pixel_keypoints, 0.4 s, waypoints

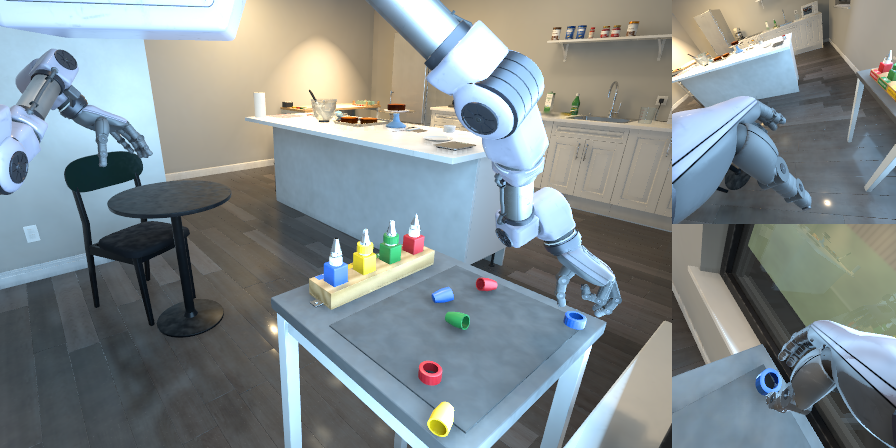R 503 165 800, -1 93 36, 93 14 -34, 49, tips 15 15 124, 23 79 125, 5 79 126, -11 40 66, -27 38 59. L -525 -167 969, 29 93 23, -49 35 -80, 96, tips 15 12 123, 26 -105 124, 5 -106 125, -16 -106 122, -40 -102 103. Base. Camera 1347, 1 -93 -37

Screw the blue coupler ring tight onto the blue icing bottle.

R751561516719633515757643515t500501500i500501500m500500500r500500499l500500500 L270327500 B500500500
